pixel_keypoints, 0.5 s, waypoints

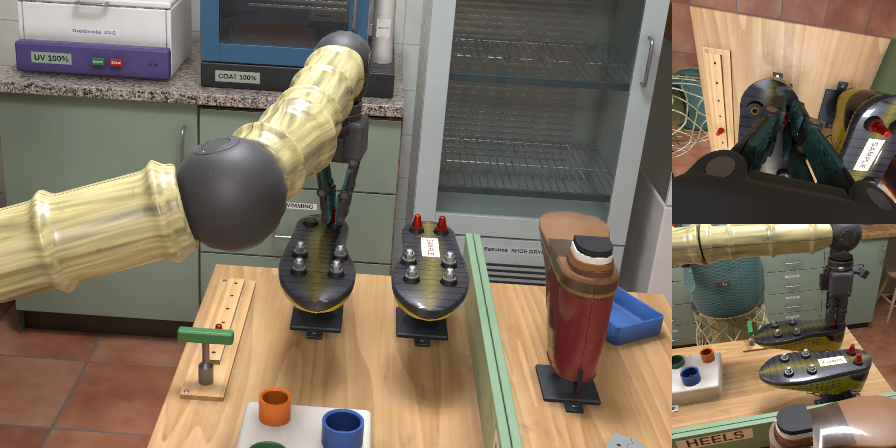R -1 -25 1512, -4 91 40, 98 13 -17, 9. Camera 763, 5 -91 -40

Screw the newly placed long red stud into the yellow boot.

R502363500497470505502478495
